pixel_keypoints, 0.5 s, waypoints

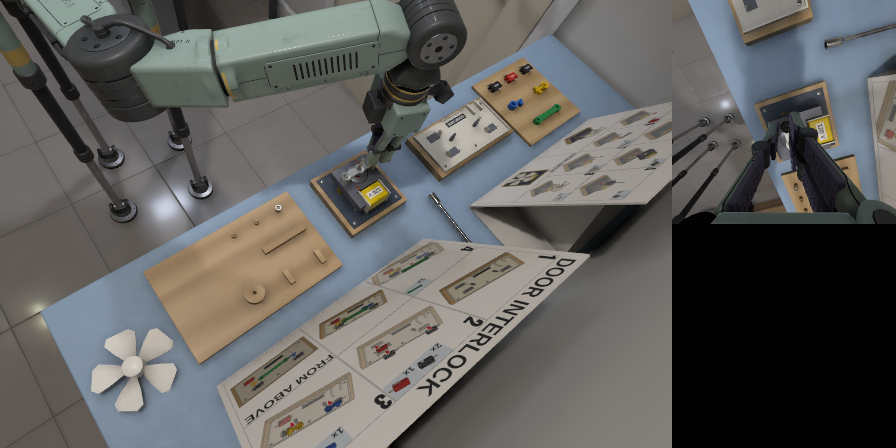R 70 -126 678, -16 41 90, 31 88 -35, 12. Camera 642, 16 -41 -90

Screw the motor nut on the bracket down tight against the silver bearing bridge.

R560318499531387489548393509
